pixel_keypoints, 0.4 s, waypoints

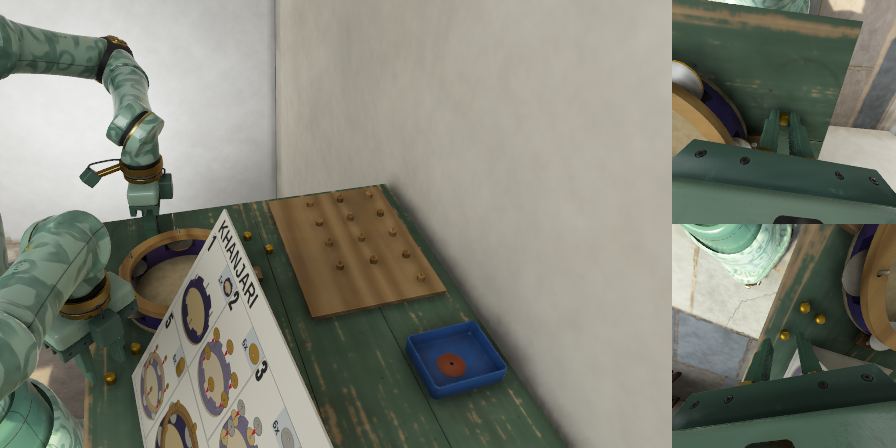R -317 190 757, -5 78 62, 56 -49 67, 32. L -339 11 1022, -7 79 61, -19 -61 77, 14. Base. Camera 676, 6 -78 -62

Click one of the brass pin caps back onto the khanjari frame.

R249614500 L305375448316459447315469457 B500500500
